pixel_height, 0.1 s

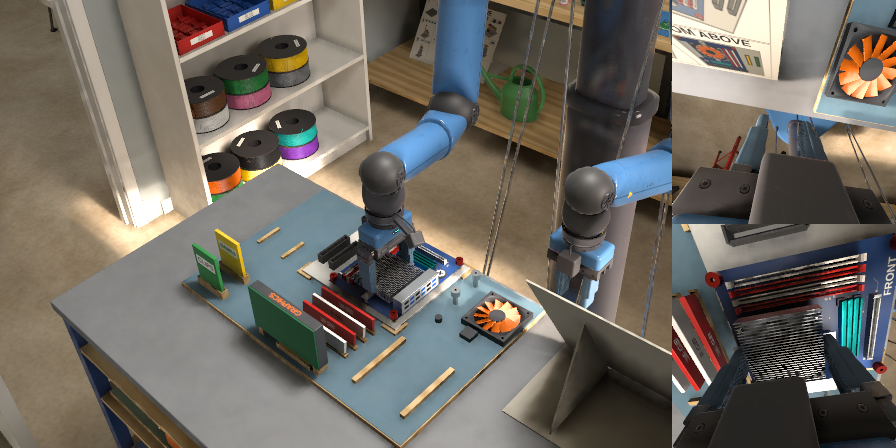R 8 1021 1120, 0 100 0, 71 0 70, 92. L 326 1004 1010, 0 100 1, -71 0 70, 38. Base. Camera 1088, -6 63 78, 100 9 0

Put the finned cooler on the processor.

R387270066500500500502 L574292085 B500500500
